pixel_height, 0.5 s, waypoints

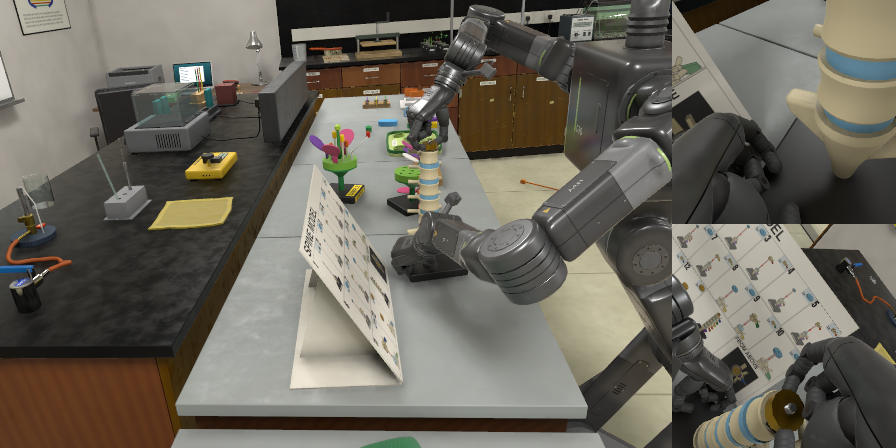R 184 352 1172, 1 100 0, -91 1 -42, 13, tips 12 27 106, 21 66 108, 7 44 65, -10 41 58, -21 40 52. L 155 619 1125, 29 87 41, 82 0 -57, 15, tips 17 -26 106, 17 -69 108, 6 -43 74, -10 -40 66, -22 -39 59. Base. Camera 638, -3 40 91, 100 7 0

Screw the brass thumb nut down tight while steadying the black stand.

R427149286500618501487t510522489i501479487m500502497r500501498l500502499 L419267015500500500502t499502500i500500501m500500500r500500500l500500501 B500500500
